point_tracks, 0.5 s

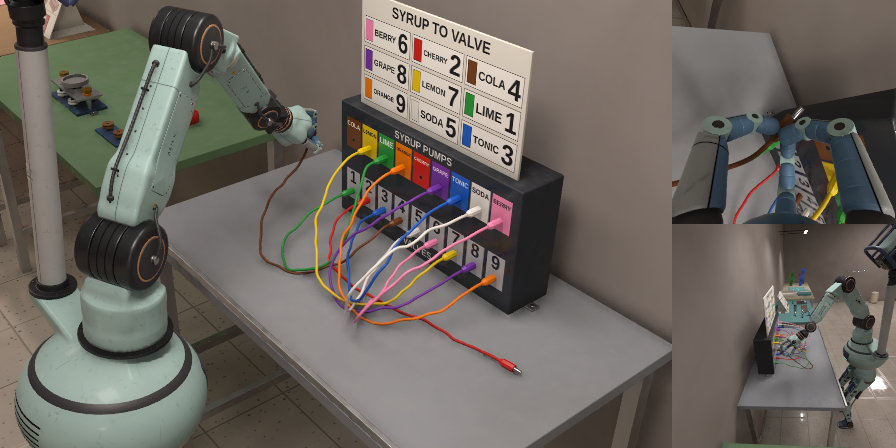R -56 -204 2051, 42 16 89, 90 -15 -40, 5, tips 0 -14 134, 2 1 125, -10 11 134. Base. Camera 1101, 0 -85 -52
0: (287.1, 122.7, 1.944)
1: (306.3, 137.1, 2.056)
2: (315.8, 135.1, 2.046)
3: (0.000, -0.014, 0.134)
4: (0.002, 0.001, 0.125)
5: (-0.010, 0.011, 0.134)
base: (0.000, 0.000, 0.000)

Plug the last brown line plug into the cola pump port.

0: (279.4, 147.1, 2.010)
1: (289.0, 159.6, 2.127)
2: (296.8, 156.8, 2.124)
3: (0.000, -0.001, 0.124)
4: (0.003, 0.001, 0.129)
5: (0.000, -0.006, 0.121)
